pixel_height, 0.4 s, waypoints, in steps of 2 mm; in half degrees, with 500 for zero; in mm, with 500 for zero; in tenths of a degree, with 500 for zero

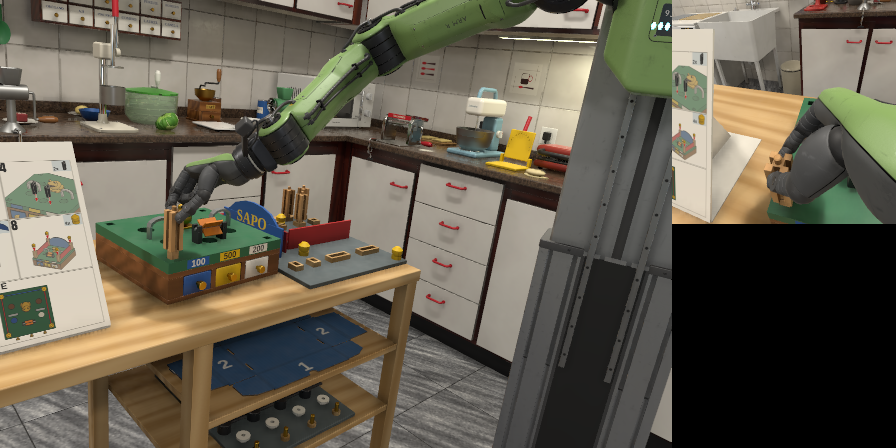R -243 264 866, -42 78 -46, -75 -2 66, 6, tips 16 32 124, 15 61 125, 7 45 63, -10 43 56. Base. Camera 1225, 3 28 96, 99 -12 0

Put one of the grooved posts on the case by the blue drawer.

R175214478500500500494t503529488i505472487r500500500 B500500500
